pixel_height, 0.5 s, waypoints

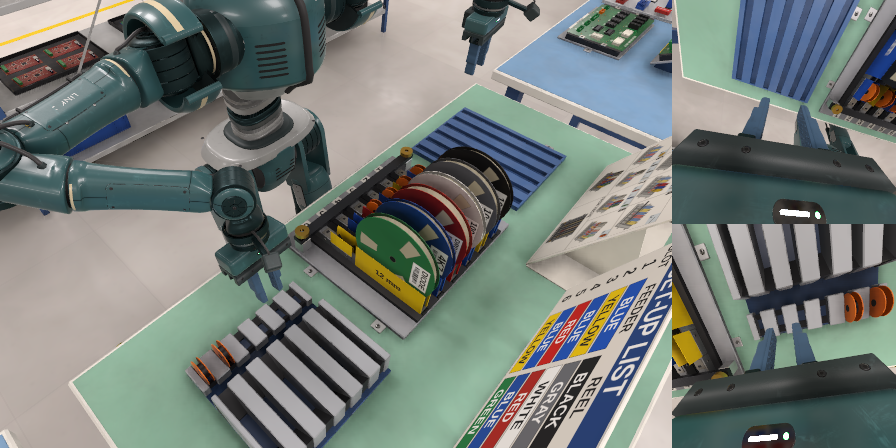R -110 667 428, 15 98 -14, -69 0 -73, 24. L 320 538 945, 1 100 0, -60 1 -80, 40. Base. Camera 757, 1 76 65, 100 -1 0

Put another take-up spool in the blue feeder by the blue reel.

R213336080499500501500 L474063219
